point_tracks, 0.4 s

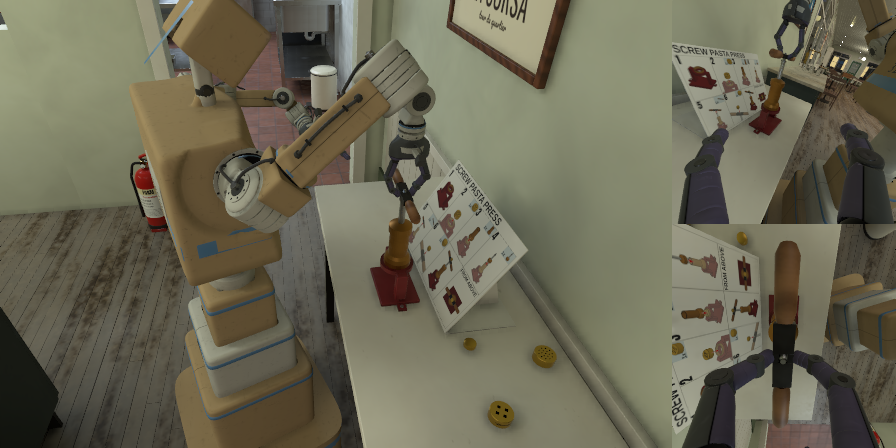R 165 -80 1044, 0 80 60, -99 7 -10, 17, tips 0 -18 145, 0 16 146. L -27 -213 1331, 44 67 -60, -82 2 -58, 126, tips 0 75 146, 0 -74 147. Base. Camera 886, 0 -80 -60
0: (408.6, 145.1, 0.971)
1: (410.9, 189.6, 1.046)
2: (395.8, 190.6, 1.042)
3: (0.000, -0.018, 0.145)
4: (0.000, 0.016, 0.146)
10: (310.6, 132.5, 1.403)
11: (306.1, 152.0, 1.289)
12: (345.4, 155.4, 1.373)
13: (0.000, 0.075, 0.146)
14: (0.000, -0.074, 0.147)
base: (0.000, 0.000, 0.000)

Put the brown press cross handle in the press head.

0: (408.1, 148.5, 0.976)
1: (408.2, 192.7, 1.050)
2: (397.5, 193.4, 1.047)
3: (0.000, -0.019, 0.145)
4: (0.000, 0.015, 0.146)
10: (310.5, 132.5, 1.402)
11: (306.1, 152.1, 1.289)
12: (345.4, 155.4, 1.373)
